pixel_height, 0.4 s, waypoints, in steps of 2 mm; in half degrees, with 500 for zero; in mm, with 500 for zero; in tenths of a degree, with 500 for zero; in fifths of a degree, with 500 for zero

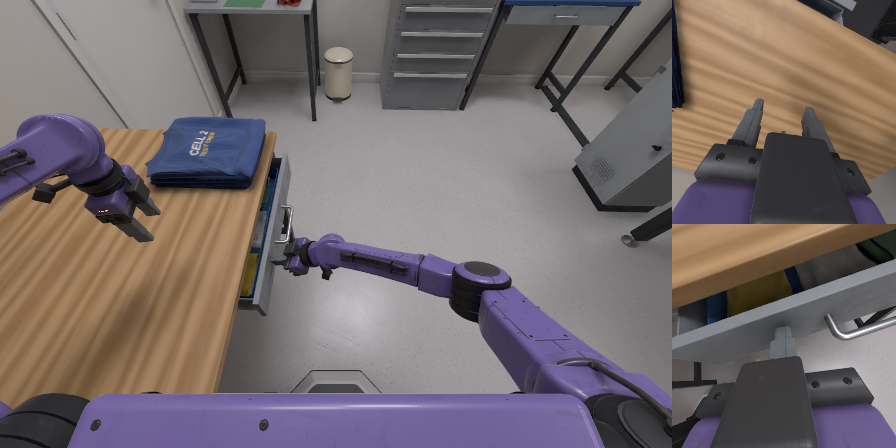R -176 728 362, -79 59 17, 21 0 98, 0. L -394 470 319, 0 100 0, 15 0 -99, 56. Base. Head 0 56. Camera 1481, 0 83 56, 100 0 0

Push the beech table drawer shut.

R267259376500500500500 L146222506500500500500
